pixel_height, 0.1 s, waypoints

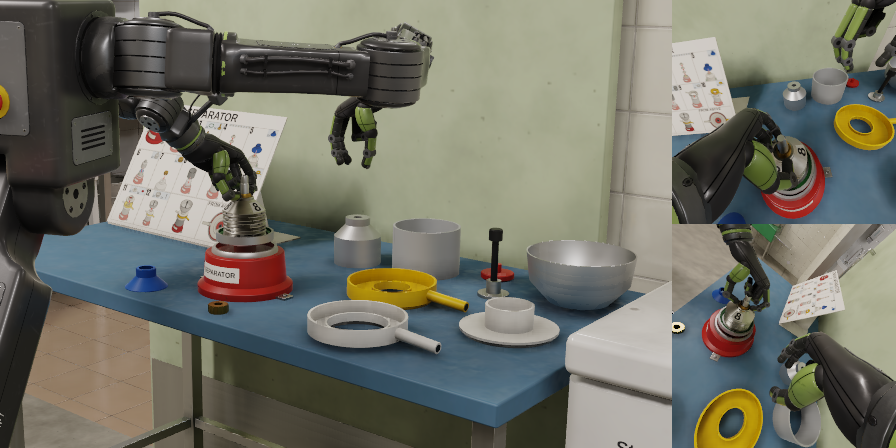R 35 286 1773, 0 100 -1, -69 0 72, 38, tips 15 20 124, 24 74 125, 6 73 125, -10 40 66, -21 39 59. L -155 363 1779, 43 88 -20, -41 -1 -91, 18, tips 17 -23 107, 17 -68 108, 7 -44 63, -10 -42 56, -22 -42 51. Base. Camera 524, 0 22 98, 100 -1 0

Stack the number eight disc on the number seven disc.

R353158238500500500501t500500500i500500500m500500500r500500500l500500500 L245199162501501500485t500494498i501507498r500501501l501501501 B500500500
